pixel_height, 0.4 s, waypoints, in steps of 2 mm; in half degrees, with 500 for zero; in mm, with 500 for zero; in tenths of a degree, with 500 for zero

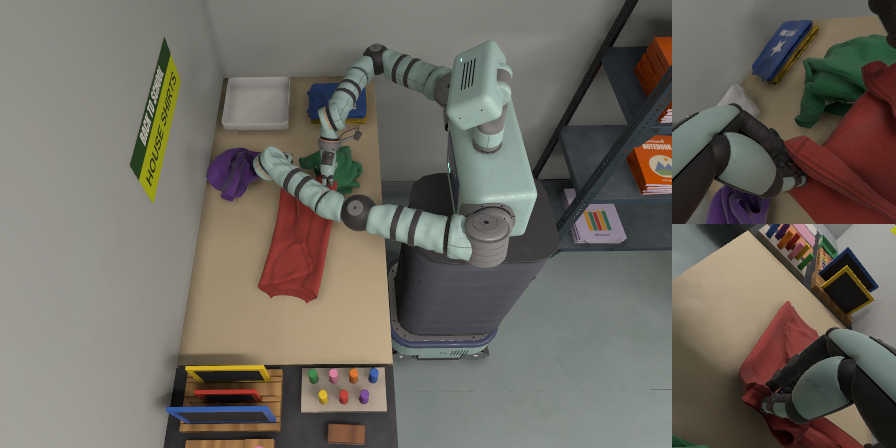R -35 1204 873, 0 100 0, -23 1 -97, 2, tips 12 27 105, 18 41 105, 3 42 106. L -164 1205 903, 0 100 0, -14 0 -99, 2, tips 13 -28 105, 18 -42 105, 5 -43 105. Base. Camera 2129, -1 86 52, 100 1 0

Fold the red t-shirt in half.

R324192479503500499498t503526490i498484492m501491495 L281182480504500500498t502476490i497514494m500507496 B500500500
